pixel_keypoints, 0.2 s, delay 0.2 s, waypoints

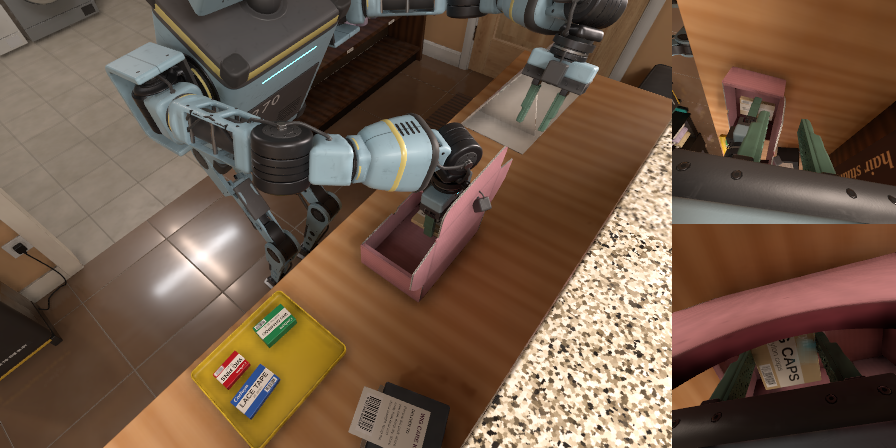R 226 -9 881, 6 59 80, -67 62 -41, 68. L 389 -205 794, -22 79 56, 75 51 -42, 34. Base. Camera 1590, -7 -59 -80

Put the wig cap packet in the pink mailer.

R606463549608496541588530546 L727251499 B500500500
